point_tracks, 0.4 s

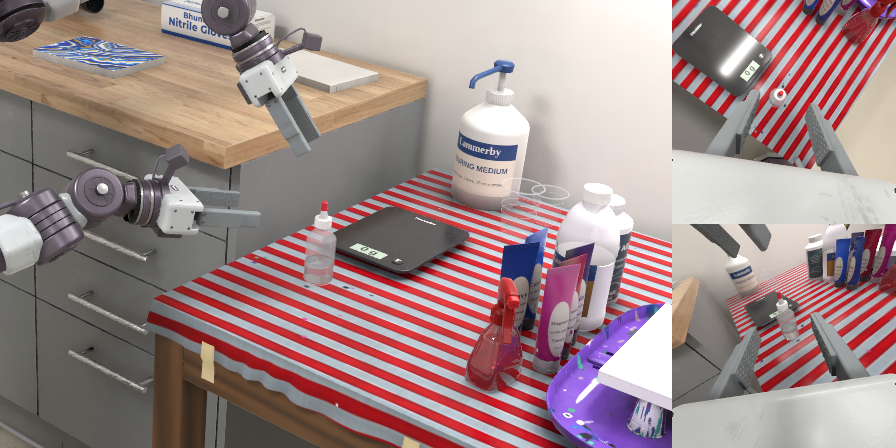R -131 -21 1587, 86 5 51, 45 39 -80, 66. L -41 -118 1626, 49 84 24, -19 38 -91, 60. Camera 1507, 9 -91 -40
0: (165.2, 202.8, 1.526)
1: (232.3, 196.9, 1.622)
2: (255.3, 219.9, 1.552)
10: (266.0, 71.9, 1.597)
11: (301.2, 151.5, 1.590)
12: (312.7, 134.7, 1.662)

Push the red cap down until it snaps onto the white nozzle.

0: (165.2, 202.7, 1.526)
1: (232.4, 196.8, 1.622)
2: (255.3, 219.8, 1.552)
10: (265.6, 70.3, 1.595)
11: (300.7, 150.1, 1.589)
12: (312.3, 133.2, 1.661)
